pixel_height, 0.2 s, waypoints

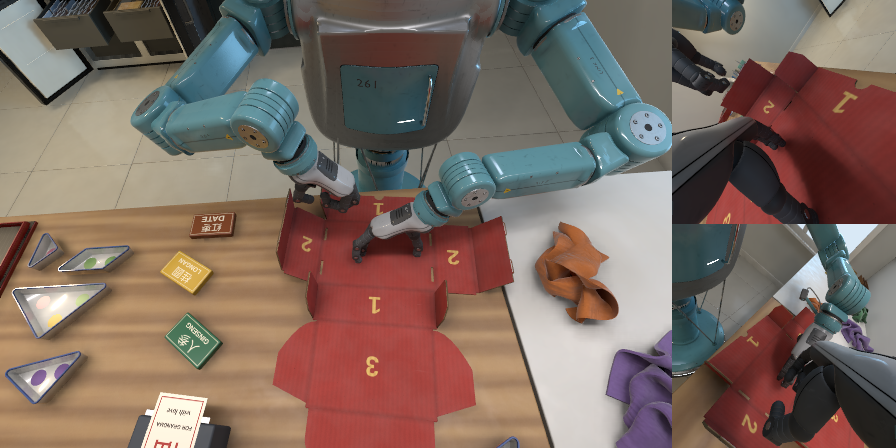R -59 502 356, -26 96 3, 96 26 -9, 20, tips 16 21 106, 17 69 108, 6 44 74. L 61 617 317, -3 98 -19, 100 3 -1, 96, tips 16 9 122, 21 -98 126, 4 -106 126. Base. Camera 633, -6 84 53, 100 7 0

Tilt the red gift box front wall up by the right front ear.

R322191114499500491497t501504500i500499500m500500500 L389255000501500495486t504499501i502509501m500499500 B500500500
